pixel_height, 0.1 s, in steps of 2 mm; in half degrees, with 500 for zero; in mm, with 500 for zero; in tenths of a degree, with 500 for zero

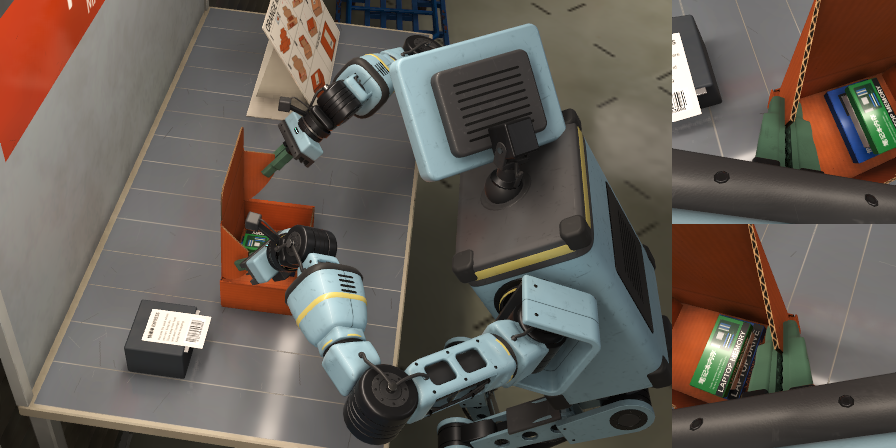R -72 1255 1419, -68 69 -24, -34 -1 94, 2. L -103 1254 1149, -59 69 43, 60 1 80, 2. Base. Camera 2213, 4 70 71, 100 -6 0

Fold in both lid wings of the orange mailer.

R268175476500534501498 L248257478502467501498 B500500500
